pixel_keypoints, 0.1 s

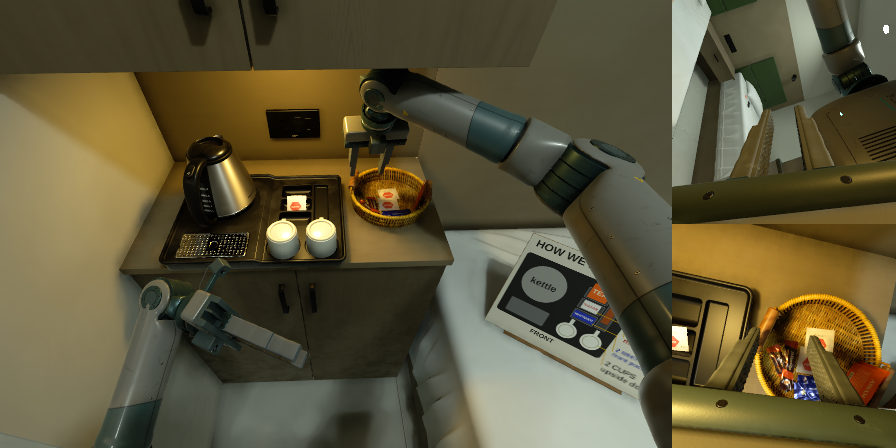R 76 -136 782, -3 40 92, 100 -7 7, 60. L -61 191 463, 91 22 -36, -17 -59 -79, 28. Base. Head -2 47. Camera 1467, 0 -68 -73

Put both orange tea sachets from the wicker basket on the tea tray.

R552371553530425535559422536 L394651500 B500500500
